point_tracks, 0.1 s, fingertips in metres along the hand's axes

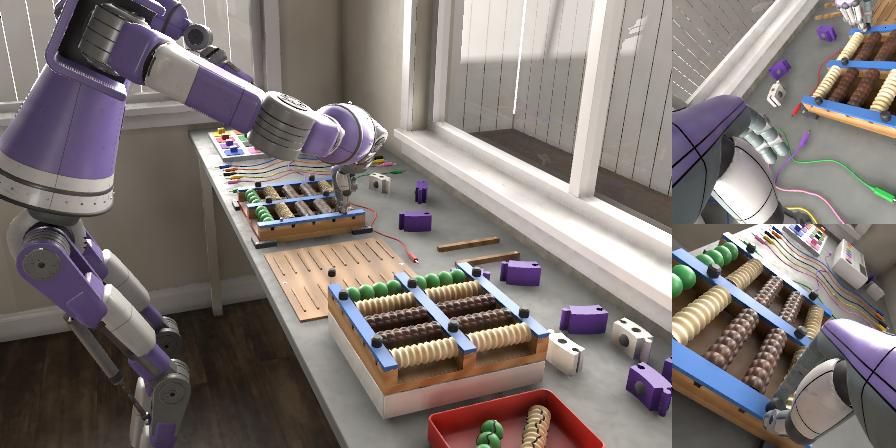R 16 -41 1508, 1 92 39, -31 -37 88, 4, tips 18 32 124, 16 57 126, 7 45 63, -10 44 56. L -262 -300 1774, 1 92 39, -98 -7 19, 61, tips 15 -9 124, 21 -85 125, 4 -85 125, -12 -85 122. Base. Camera 611, -1 -92 -39
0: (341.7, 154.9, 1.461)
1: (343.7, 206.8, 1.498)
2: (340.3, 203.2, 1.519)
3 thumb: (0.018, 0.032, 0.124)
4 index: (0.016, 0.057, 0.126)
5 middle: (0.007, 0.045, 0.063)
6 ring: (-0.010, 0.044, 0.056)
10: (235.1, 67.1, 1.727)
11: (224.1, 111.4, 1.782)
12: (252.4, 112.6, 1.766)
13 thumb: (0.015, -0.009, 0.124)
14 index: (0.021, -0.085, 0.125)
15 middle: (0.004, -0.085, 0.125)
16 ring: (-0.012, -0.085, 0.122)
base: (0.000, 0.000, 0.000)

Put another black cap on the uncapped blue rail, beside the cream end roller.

0: (341.6, 155.1, 1.461)
1: (343.6, 207.1, 1.497)
2: (340.1, 203.3, 1.519)
3 thumb: (0.018, 0.030, 0.124)
4 index: (0.017, 0.058, 0.126)
6 ring: (-0.010, 0.044, 0.055)
10: (235.1, 67.1, 1.727)
11: (224.1, 111.4, 1.782)
12: (252.5, 112.6, 1.766)
16 ring: (-0.012, -0.084, 0.122)
